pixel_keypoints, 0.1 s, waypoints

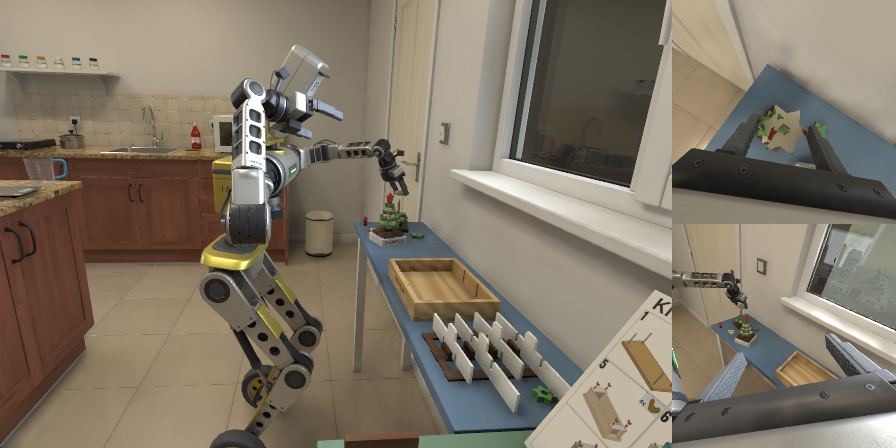R -35 -249 990, 74 13 66, 67 -21 -71, 110. L 273 -140 1657, 45 77 46, 43 26 -86, 67. Base. Camera 1276, 3 -96 -28

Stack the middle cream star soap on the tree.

R446329500 L551419507567456510557450504 B500500500
